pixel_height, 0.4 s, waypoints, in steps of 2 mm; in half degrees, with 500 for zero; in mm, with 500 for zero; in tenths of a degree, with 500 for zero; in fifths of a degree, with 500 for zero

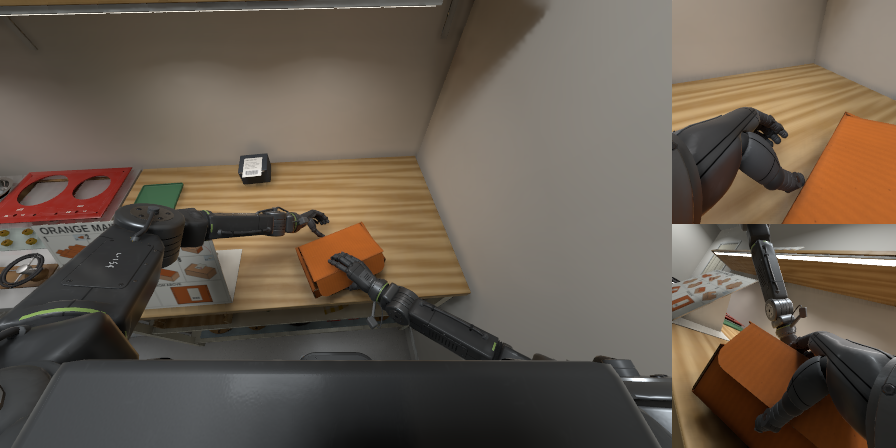R 11 647 251, -59 73 35, -48 -67 57, 81, tips 12 -11 102, 18 92 103, 3 93 104, -10 93 101, -24 91 84. L -41 663 428, 65 74 -16, -14 -9 -99, 51, tips 12 -8 104, 18 -72 105, 3 -71 105, -10 -73 102, -23 -74 91. Base. Head 0 56. Camera 1589, 0 83 56, 100 0 0

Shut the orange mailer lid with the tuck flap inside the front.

R337269476495498498500t498501500i500500500m500499500r500500500l500500500 L324228463500500500509t503509500i500500500m500500500l500500500 B500500500
